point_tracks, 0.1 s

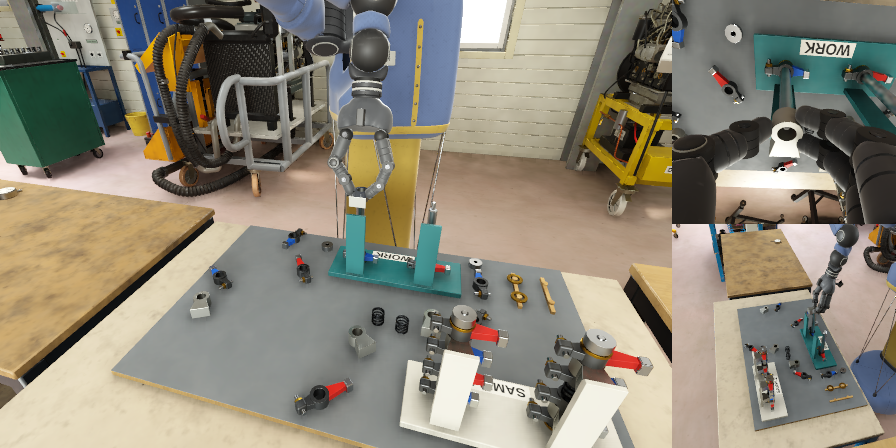R 51 -78 734, -5 97 23, 96 11 -25, 21, tips 0 -22 176, 15 20 178, -15 24 178. Base. Camera 525, -1 -86 -51
0: (363.3, 126.8, 0.706)
1: (349.7, 185.1, 0.739)
2: (368.9, 186.7, 0.729)
3: (0.000, -0.022, 0.176)
4: (0.015, 0.020, 0.178)
5: (-0.015, 0.024, 0.178)
base: (0.000, 0.000, 0.000)

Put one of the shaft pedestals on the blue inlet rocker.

0: (363.5, 131.8, 0.711)
1: (353.4, 189.8, 0.742)
2: (365.6, 190.9, 0.736)
3: (0.000, -0.008, 0.171)
4: (0.015, 0.012, 0.175)
5: (-0.015, 0.011, 0.174)
